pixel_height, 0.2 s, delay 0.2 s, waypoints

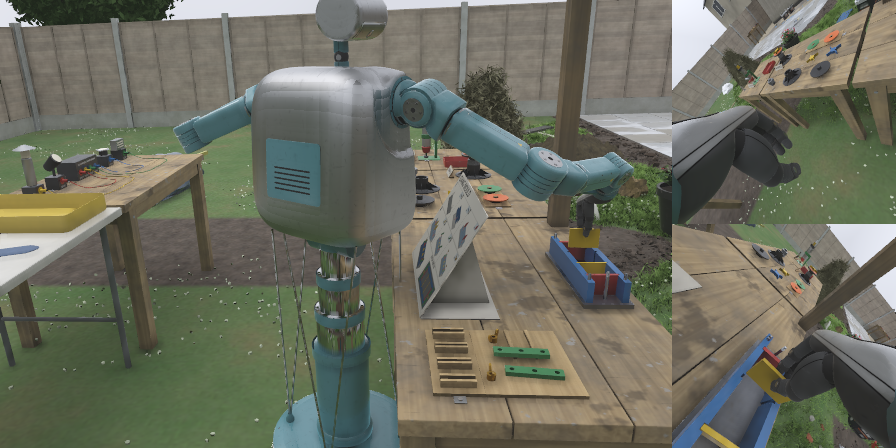R 666 534 1415, 1 100 -1, 9 1 100, 1, tips 15 38 124, 21 55 125, 4 54 126. L -198 387 1937, -1 100 0, -63 -1 -78, 24, tips 15 -27 124, 21 -66 125, 4 -66 125. Base. Camera 655, -1 32 95, 100 4 0

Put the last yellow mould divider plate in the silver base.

R583231118501500501499t501511497i499493497m500495498 L284152268500498500501t500500500i500500500m500500500 B500500500
